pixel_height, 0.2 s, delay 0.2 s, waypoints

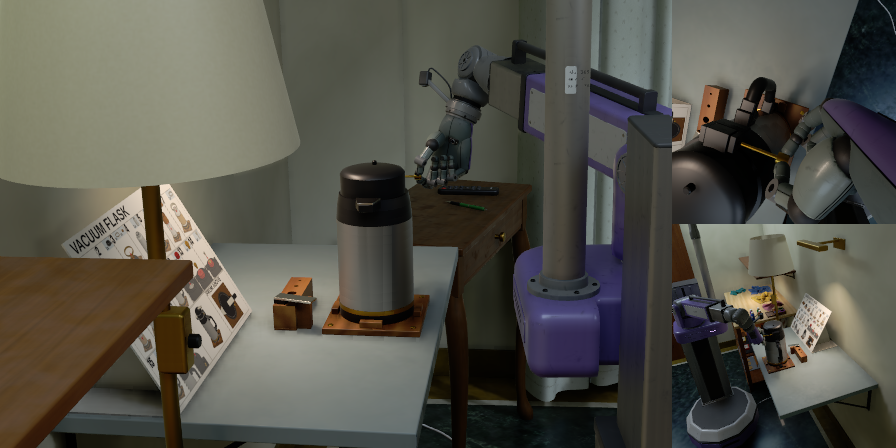R 126 455 1794, -60 46 -65, 11 85 51, 0, tips 18 36 104, 19 58 104, 7 32 70, -8 28 64, -17 31 56. Base. Camera 694, -1 28 96, 100 4 0

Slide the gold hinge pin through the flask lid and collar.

R416180238500499499501t500504497i501495498m500500500r499500498l501500501 B500500500
